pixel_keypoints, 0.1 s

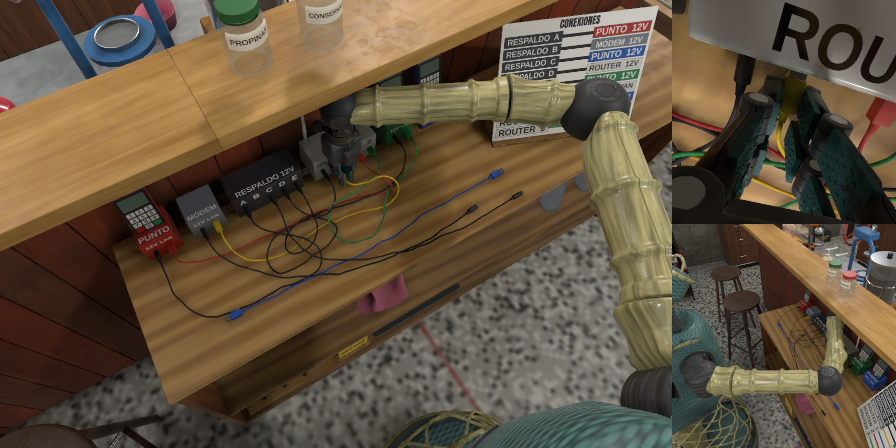R 16 -128 1109, 3 47 88, 86 -46 22, 14. Base. Camera 958, -3 -48 -88

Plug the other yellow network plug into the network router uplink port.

R502373503501421504507416502 B500500500
